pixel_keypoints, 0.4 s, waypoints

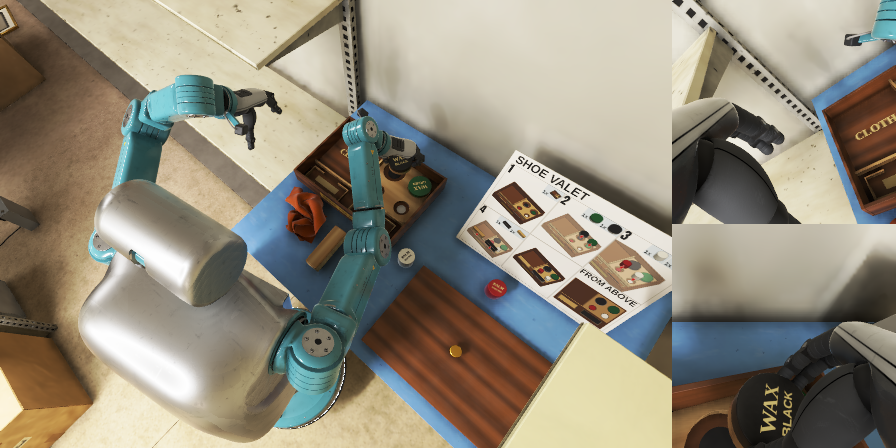R 191 -188 1034, 13 25 96, 99 1 -14, 63, tips 15 7 124, 21 85 125, 4 85 125. L -175 -236 854, 11 40 91, -47 83 -31, 96, tips 15 12 123, 21 -106 124, 4 -106 125. Base. Camera 987, -11 -40 -91

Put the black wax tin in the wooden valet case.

R560384555547410547569409551t500514500i500492500m500496499 L411299500 B500500500
